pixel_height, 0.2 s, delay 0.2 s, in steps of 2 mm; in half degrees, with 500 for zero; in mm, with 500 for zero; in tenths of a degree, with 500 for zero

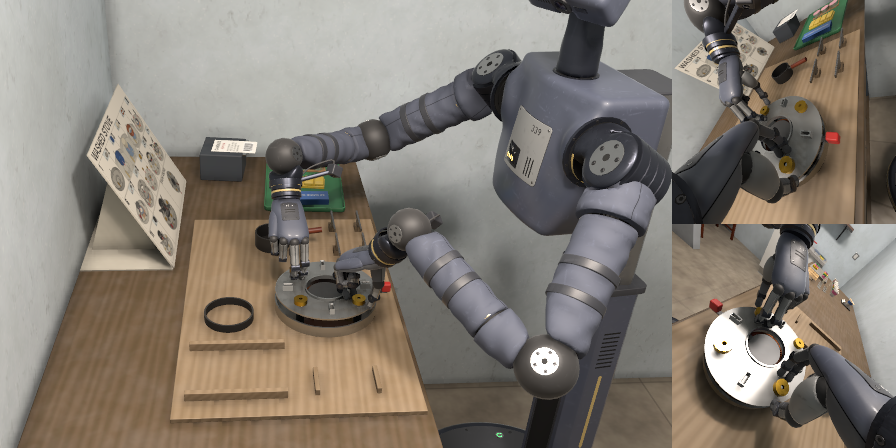R -36 805 1272, 0 100 1, 18 1 -98, 33, tips 14 23 124, 23 72 126, 6 71 125, -10 42 58, -22 41 52. L 88 804 1175, 0 100 0, 74 0 -67, 33, tips 16 -23 125, 24 -70 125, 7 -72 125, -10 -41 58, -22 -41 53. Base. Camera 1732, 3 48 87, 100 -5 0

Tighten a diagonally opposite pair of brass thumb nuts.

R295266464500398500491t502505500i500495499m500496500r500499508l501498508 L359296464500412500489t500494500i500505500m500505500r500501508l501502507 B500500500
